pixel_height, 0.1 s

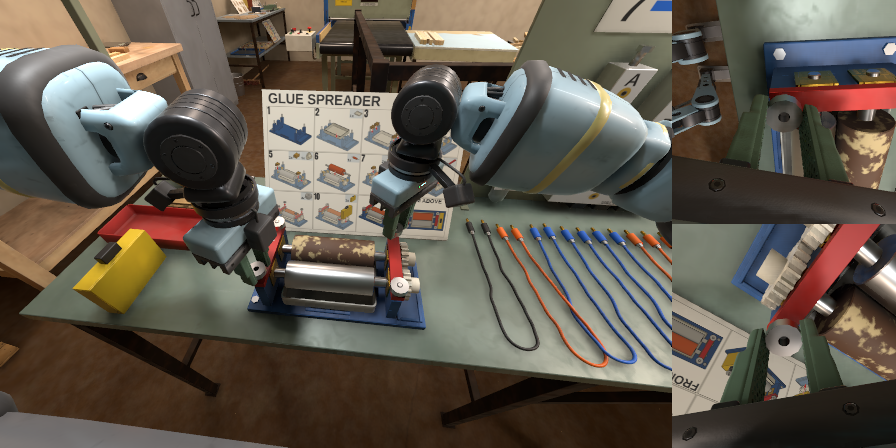R 107 313 298, 1 100 1, -75 1 -66, 26. L -123 314 210, 0 100 0, 37 0 93, 26. Base. Head 6 46. Camera 428, 0 72 70, 100 0 0

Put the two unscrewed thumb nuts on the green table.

R395223121500501500474 L254264121500500500474
